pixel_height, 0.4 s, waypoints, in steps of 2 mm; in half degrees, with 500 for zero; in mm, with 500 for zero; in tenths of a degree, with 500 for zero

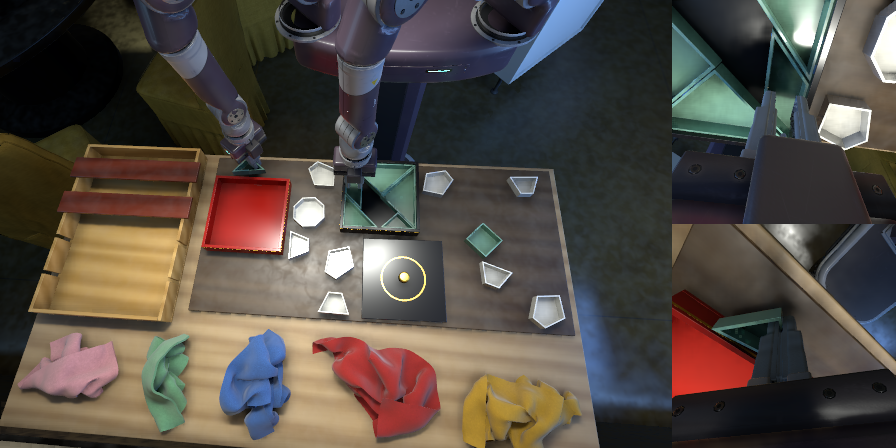R -242 788 463, -1 100 0, 67 0 75, 2. L 20 777 395, 0 100 0, -100 0 7, 18. Base. Camera 1645, -3 94 34, 100 3 0

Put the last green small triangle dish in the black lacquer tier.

R259157445500516499498 L381185451500518500504 B500500500
